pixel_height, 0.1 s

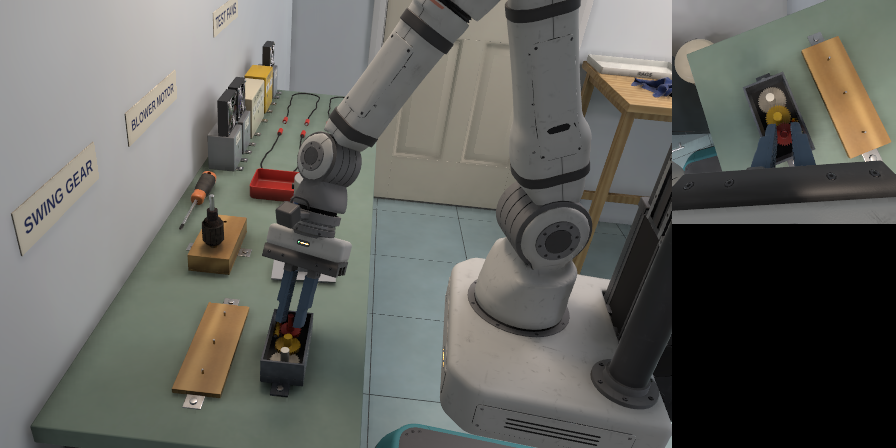R -23 535 641, -18 88 -44, -93 0 37, 16. Camera 589, 4 51 86, 100 -7 0

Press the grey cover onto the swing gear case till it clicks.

R291305071501498501500
